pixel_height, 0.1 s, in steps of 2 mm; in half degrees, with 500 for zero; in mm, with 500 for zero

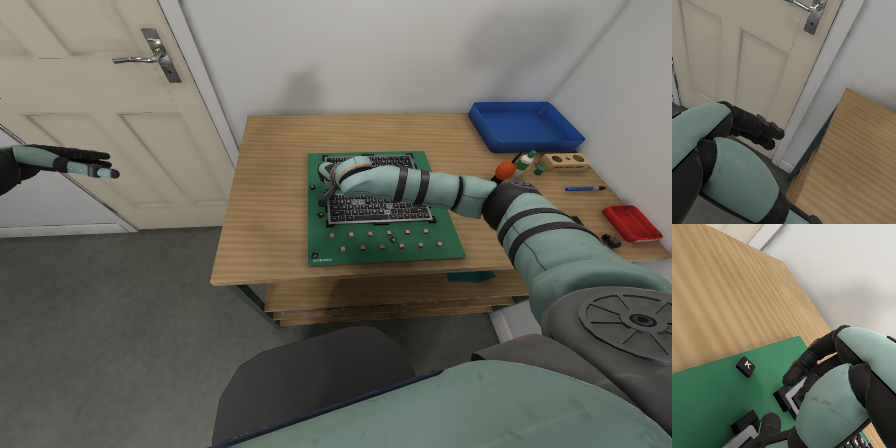R -15 505 449, -8 98 18, -44 -20 88, 17, tips 14 17 90, 14 58 92, 6 37 62. L -338 257 260, 68 57 46, 70 -33 -63, 81, tips 13 10 103, 18 -89 104, 3 -89 105. Camera 1359, 3 84 54, 100 -3 0

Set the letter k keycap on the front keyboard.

R314183421482490490497t500504500i500500500m500500500 L104165551500500500500
